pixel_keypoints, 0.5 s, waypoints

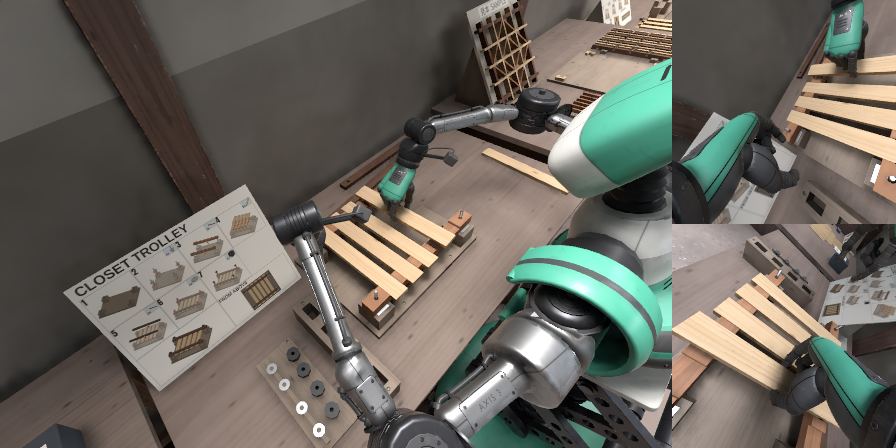R 177 -33 882, 20 59 78, -70 64 -31, 22, tips 16 21 124, 16 72 125, 6 45 63, -10 43 56, -22 41 51. L -39 51 698, 10 67 74, 15 72 -68, 30, tips 15 -16 124, 15 -78 125, 6 -44 74, -10 -40 66, -21 -39 60. Base. Camera 758, -10 -67 -73

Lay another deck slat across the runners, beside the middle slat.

R561436502566476499560486504t502523494i502477493m500500500r500499500l501499501 L472475499482545503480523496t500500500i499500500m500500500r500500499l500500500 B500499500
